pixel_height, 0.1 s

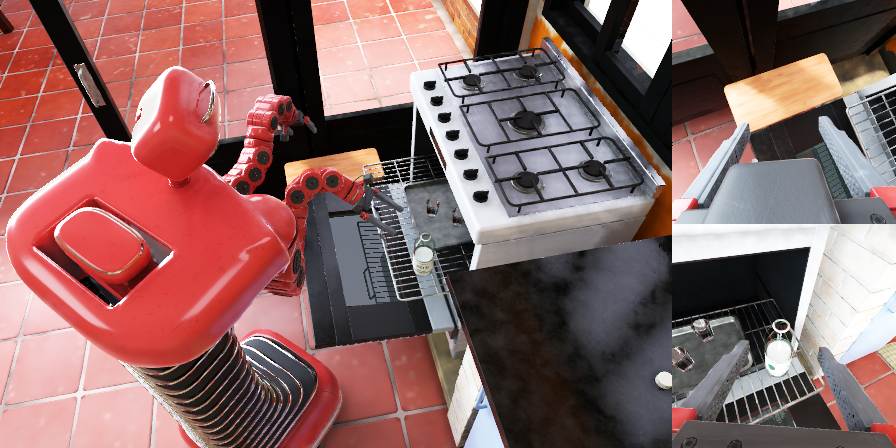R 88 1186 964, 79 55 -26, -31 0 -95, 80. L -218 1214 1428, 21 87 45, 98 -16 -14, 80. Camera 1428, -6 78 63, 100 8 0

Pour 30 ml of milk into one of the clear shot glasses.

R394224219 L302135191
